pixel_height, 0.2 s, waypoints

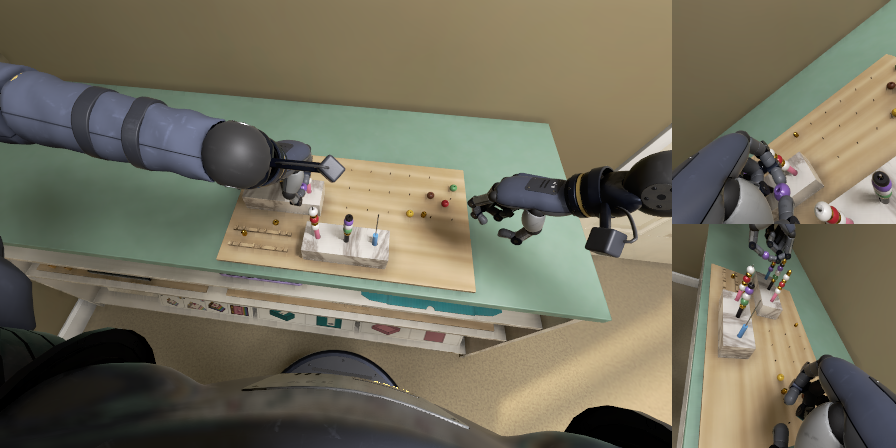R 269 453 252, -5 100 -5, -74 0 68, 11, tips 17 29 106, 17 66 108, 6 44 74, -10 40 66, -21 39 59. L -61 440 326, 7 100 -2, -20 0 -98, 5, tips 18 -32 106, 18 -60 108, 7 -44 66, -9 -41 60, -21 -41 54. Base. Head 8 60. Camera 614, 0 86 50, 100 0 0

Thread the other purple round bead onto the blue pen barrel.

R489228161500500500499t500500500i500500500m500500499r500500500l500500500 L316192175500518500497t499498499i500503498m500500500r500500500l501501501 B500500500
